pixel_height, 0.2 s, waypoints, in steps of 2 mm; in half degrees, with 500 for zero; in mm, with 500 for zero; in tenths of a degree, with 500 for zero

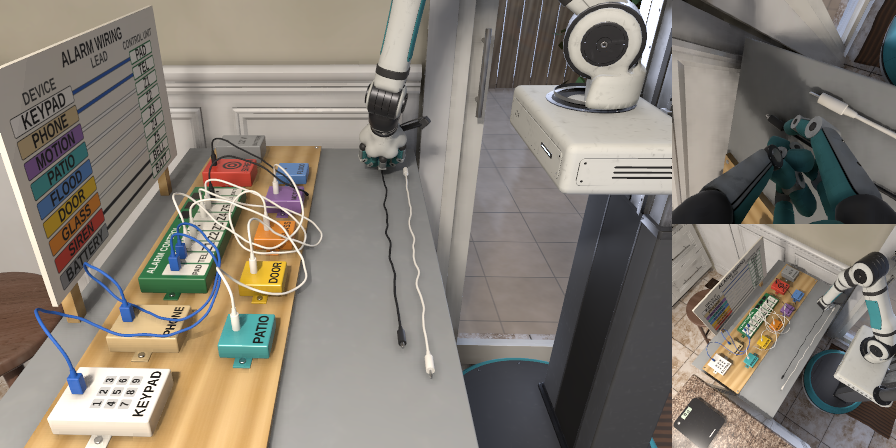R 102 513 1222, 2 79 61, -60 50 -62, 22, tips 0 32 88, 13 -5 147, -5 -9 126, -8 11 146, 18 4 103. Base. Camera 1377, -1 49 87, 100 1 0

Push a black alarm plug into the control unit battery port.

R380162429500500500504t500496512i501500500m493492486l502502490 B500500500
